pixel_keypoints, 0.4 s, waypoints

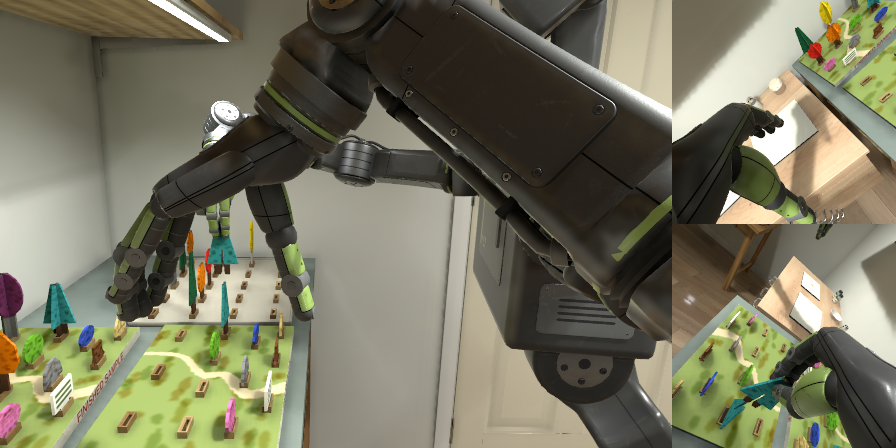R -202 10 854, -1 99 11, 3 11 -99, 0, tips 15 40 123, 23 53 125, 6 52 125, -10 43 56, -22 42 51. L -82 56 358, -2 97 24, 99 5 -12, 96, tips 15 12 123, 21 -106 124, 4 -106 125, -13 -107 122, -28 -104 102. Base. Camera 1282, 2 -97 -24

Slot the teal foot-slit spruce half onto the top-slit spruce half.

R388428509388528507386530507t504537479i496480490m499479487r500500500l500500500 L384365501466619500315603500
